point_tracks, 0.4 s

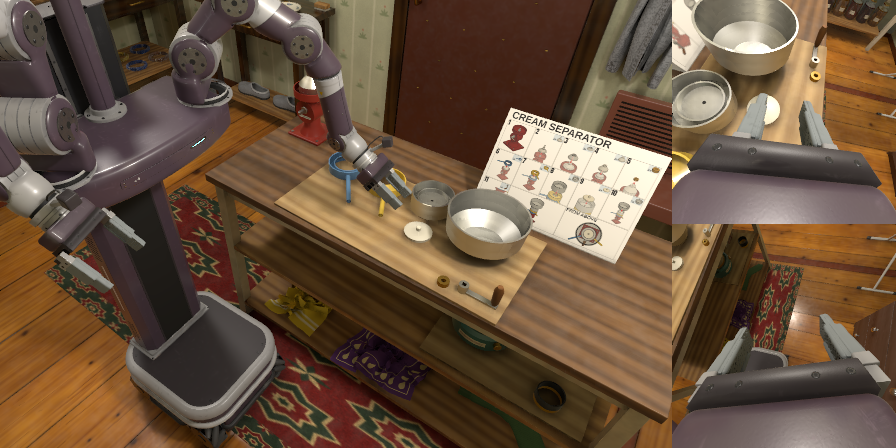R -384 70 839, 65 65 38, -23 66 -72, 94. L 171 -69 1246, 70 71 6, -53 57 -62, 46. Base. Camera 933, 1 -74 -68
0: (60.3, 218.1, 0.793)
1: (136.6, 240.4, 0.880)
2: (100.6, 286.3, 0.798)
10: (368.3, 164.2, 1.238)
11: (394.0, 203.8, 1.225)
12: (405.2, 190.3, 1.266)
base: (0.000, 0.000, 0.000)

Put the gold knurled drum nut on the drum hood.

0: (60.6, 218.1, 0.793)
1: (136.8, 240.5, 0.880)
2: (100.8, 286.3, 0.798)
10: (390.6, 191.0, 1.199)
11: (413.3, 234.4, 1.180)
12: (427.3, 220.8, 1.217)
